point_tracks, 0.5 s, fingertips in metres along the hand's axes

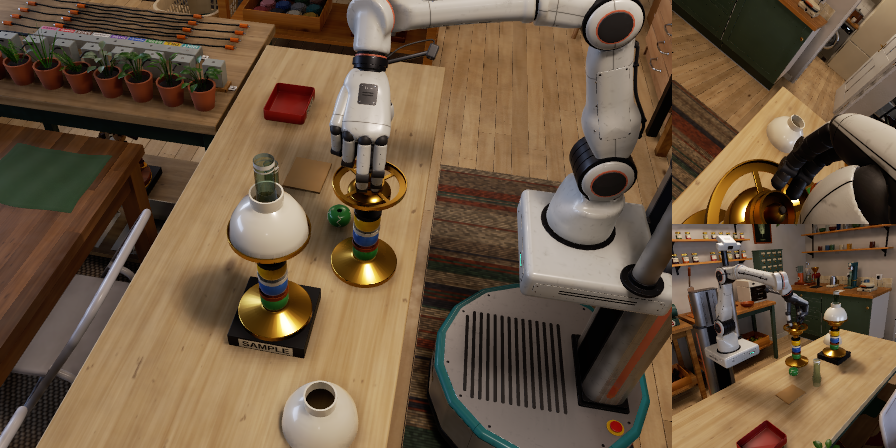R 68 -104 1209, -3 70 71, -13 70 -70, 53, tips 21 29 177, 33 104 178, 9 104 178, -14 57 94, -30 55 85. Base. Camera 1052, 2 -71 -71
0: (374.3, 119.6, 1.124)
1: (371.5, 158.3, 1.235)
2: (368.1, 182.2, 1.184)
3 thumb: (0.021, 0.029, 0.177)
4 index: (0.033, 0.104, 0.178)
5 middle: (0.009, 0.104, 0.178)
6 ring: (-0.014, 0.057, 0.094)
7 little: (-0.030, 0.055, 0.085)
base: (0.000, 0.000, 0.000)

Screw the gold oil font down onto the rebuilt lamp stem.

0: (372.3, 120.1, 1.124)
1: (362.6, 161.2, 1.229)
2: (375.6, 180.2, 1.188)
3 thumb: (0.021, 0.034, 0.177)
4 index: (0.033, 0.097, 0.178)
5 middle: (0.009, 0.098, 0.178)
6 ring: (-0.014, 0.057, 0.093)
7 little: (-0.030, 0.055, 0.084)
